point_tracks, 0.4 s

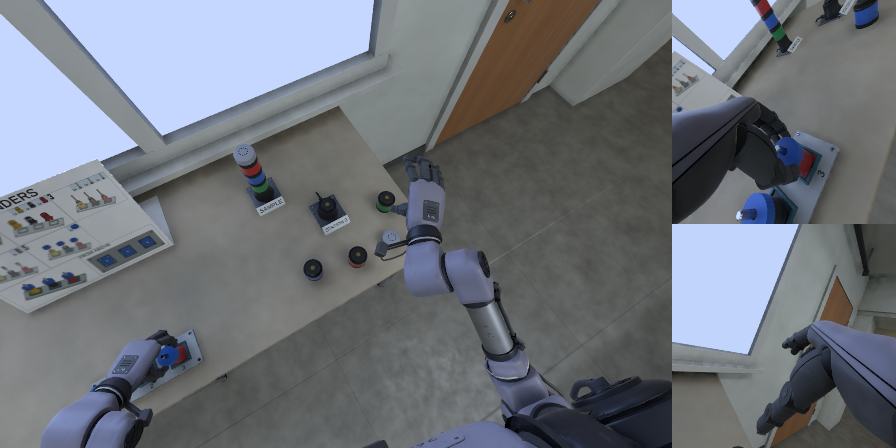R 150 -87 636, -13 -42 90, 24 -89 -38, 96, tips 15 -12 123, 26 105 124, 5 106 125, -16 106 122, -40 102 103. L -414 324 696, -1 37 93, -5 93 -37, 37, tips 15 -20 124, 23 -71 125, 5 -72 125, -12 -43 56, -28 -40 51. Base. Camera 1685, 0 -36 -93
0: (423.4, 203.4, 0.529)
1: (393.5, 207.8, 0.659)
2: (410.4, 159.0, 0.614)
3: (0.015, -0.012, 0.123)
4: (0.026, 0.105, 0.124)
5: (0.005, 0.106, 0.125)
6: (-0.016, 0.106, 0.122)
7: (-0.040, 0.102, 0.103)
10: (135.0, 358.4, 0.585)
11: (163.5, 367.7, 0.686)
12: (169.8, 342.3, 0.707)
13: (0.015, -0.020, 0.124)
14: (0.023, -0.071, 0.125)
15: (0.005, -0.072, 0.125)
16: (-0.012, -0.043, 0.056)
17: (-0.028, -0.040, 0.051)
base: (0.000, 0.000, 0.000)

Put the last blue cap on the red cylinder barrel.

0: (423.7, 203.2, 0.528)
1: (393.8, 207.6, 0.658)
2: (410.8, 158.8, 0.614)
10: (134.5, 359.3, 0.586)
11: (158.9, 361.6, 0.693)
12: (174.1, 349.2, 0.703)
13: (0.017, -0.041, 0.119)
14: (0.022, -0.062, 0.123)
15: (0.005, -0.062, 0.122)
17: (-0.027, -0.040, 0.051)
